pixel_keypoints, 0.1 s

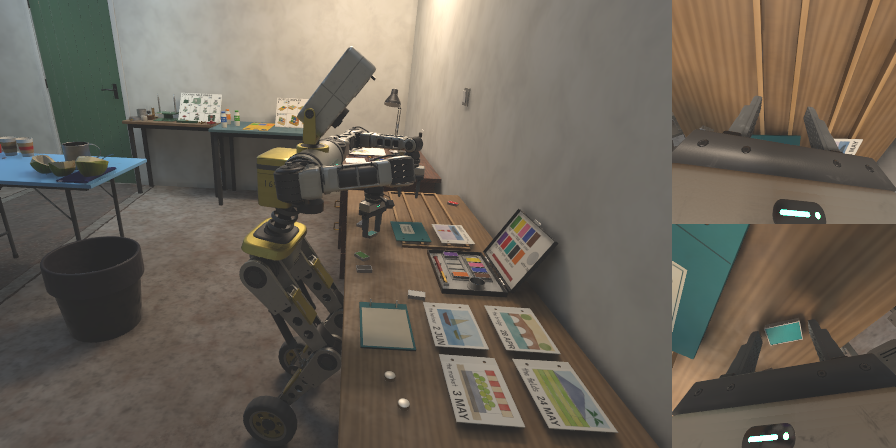R 131 29 1469, -3 92 38, -66 27 -71, 65. L 301 -124 1652, -3 92 38, 98 11 -18, 60. Base. Camera 596, 4 -92 -38

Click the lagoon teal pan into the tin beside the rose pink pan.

R536465500538507492530513509 L573413500580456500561453500 B500500500
